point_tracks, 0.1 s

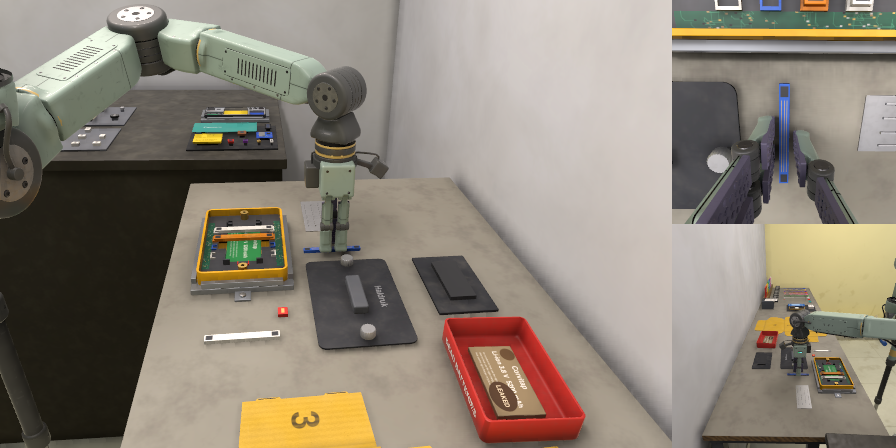R -6 23 871, -3 88 47, -14 -47 87, 16. Base. Camera 459, 3 -88 -47
0: (333.5, 171.0, 0.815)
1: (332.7, 242.1, 0.856)
2: (329.8, 231.5, 0.887)
base: (0.000, 0.000, 0.000)

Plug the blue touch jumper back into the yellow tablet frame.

0: (333.3, 173.9, 0.817)
1: (332.6, 244.7, 0.858)
2: (329.7, 234.1, 0.889)
